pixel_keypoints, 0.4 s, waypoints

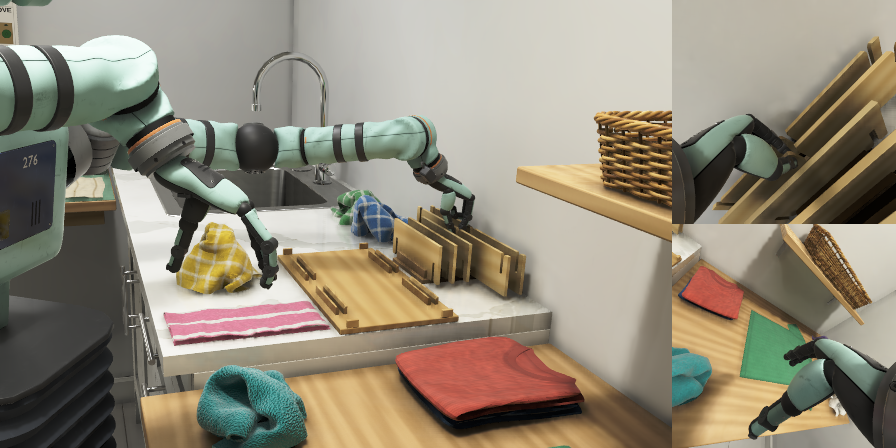R -114 44 720, -4 96 27, 97 10 -21, 81, tips 13 -10 103, 18 89 104, 3 90 105. L 224 12 1368, -3 96 27, -94 6 -33, 0, tips 13 -35 103, 14 -47 104, 5 -37 59. Base. Camera 443, 3 -96 -27

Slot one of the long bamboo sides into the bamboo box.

R384386499338557500433573500 L622413500t504472483i505529482m500500495 B500500500
